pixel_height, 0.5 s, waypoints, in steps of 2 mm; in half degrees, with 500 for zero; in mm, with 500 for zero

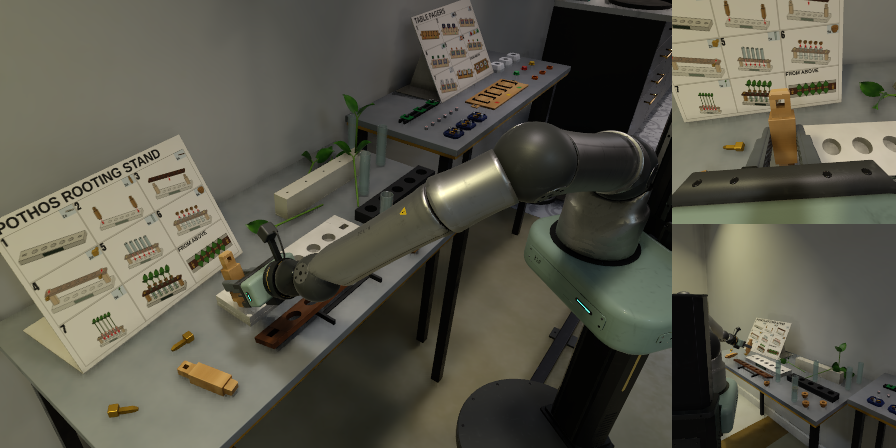R -185 639 744, -70 48 53, 60 0 80, 29. Camera 1523, 0 57 82, 100 0 0

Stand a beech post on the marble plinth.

R238273438523505530490
